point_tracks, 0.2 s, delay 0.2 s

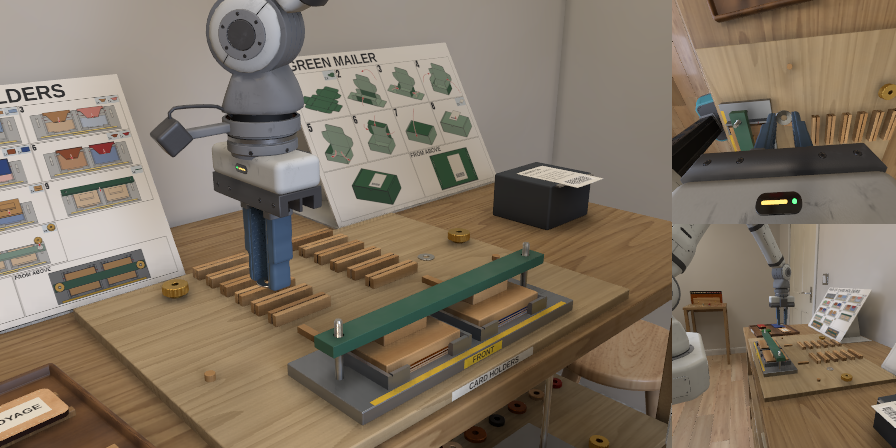R -64 46 651, 2 94 33, -64 -24 72, 21. Base. Camera 1191, -2 -94 -33
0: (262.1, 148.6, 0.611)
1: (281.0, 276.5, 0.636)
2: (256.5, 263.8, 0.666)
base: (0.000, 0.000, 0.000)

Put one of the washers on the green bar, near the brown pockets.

0: (331.9, 161.6, 0.564)
1: (346.6, 297.4, 0.592)
2: (323.8, 286.3, 0.615)
